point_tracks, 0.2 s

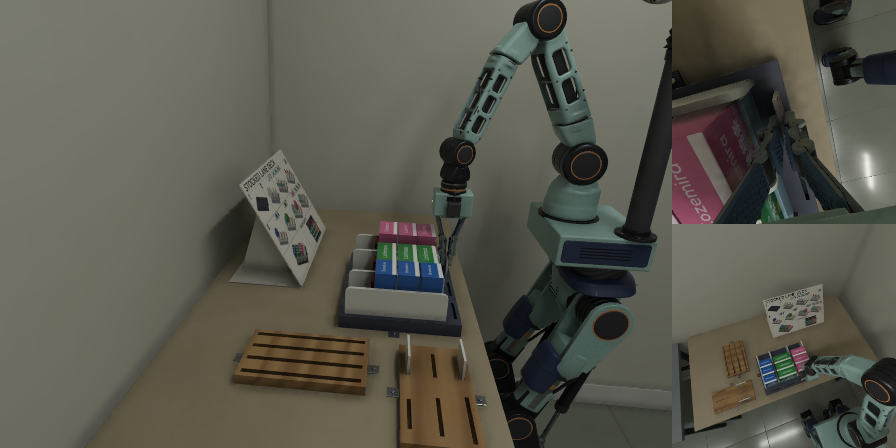R 290 88 1271, -2 94 34, 99 6 -10, 4. Base. Camera 570, 2 -94 -35
0: (449.7, 213.3, 1.230)
1: (440.5, 256.2, 1.272)
2: (449.7, 256.8, 1.270)
base: (0.000, 0.000, 0.000)

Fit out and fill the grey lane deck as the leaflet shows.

0: (449.7, 213.4, 1.230)
1: (441.2, 256.3, 1.272)
2: (449.1, 256.8, 1.270)
